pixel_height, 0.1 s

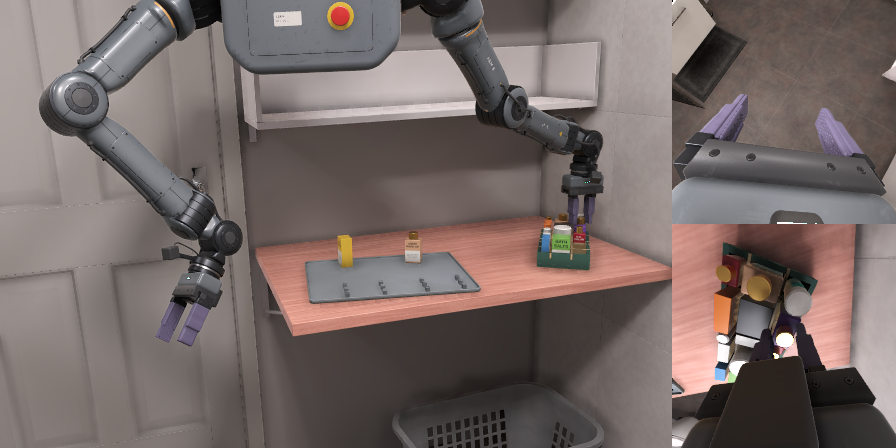R 648 442 1625, 0 100 0, 99 0 16, 33. L -322 483 1062, -37 74 -56, -62 26 74, 94. Base. Camera 536, -1 25 97, 100 4 0

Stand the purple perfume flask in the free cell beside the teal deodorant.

R579218094500500500503 L174335053 B500500500
